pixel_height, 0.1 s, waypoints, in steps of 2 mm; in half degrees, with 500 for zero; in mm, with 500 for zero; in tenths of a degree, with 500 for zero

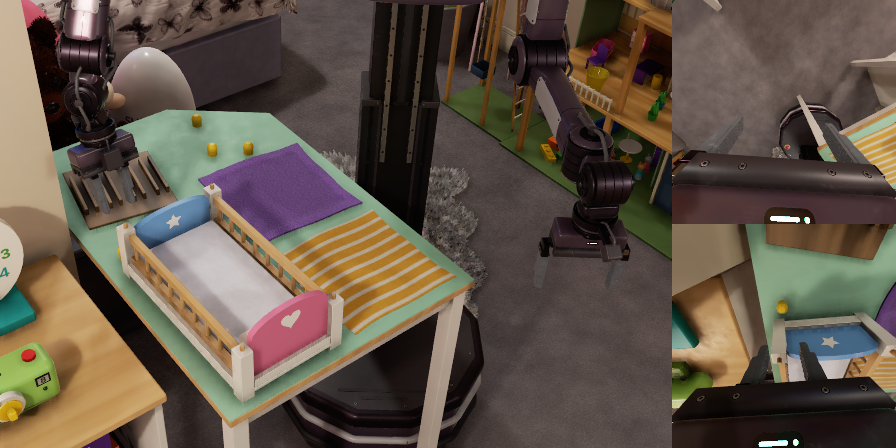R -361 1080 1280, 18 96 -22, 77 0 64, 41. L 438 1055 1079, -1 100 0, -100 -1 1, 110. Base. Camera 1964, 2 66 75, 100 -4 0

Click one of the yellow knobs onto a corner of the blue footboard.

R121223412499500500500 L574279454500500500500 B500500500
